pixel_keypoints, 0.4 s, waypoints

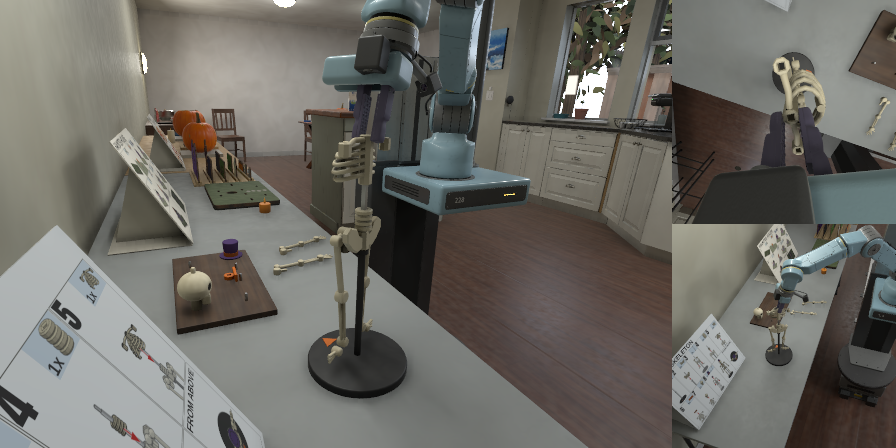R 46 -110 454, -16 98 7, -82 -18 55, 15. Camera 363, 2 -95 -31

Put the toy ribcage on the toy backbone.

R553249520543399529529397511
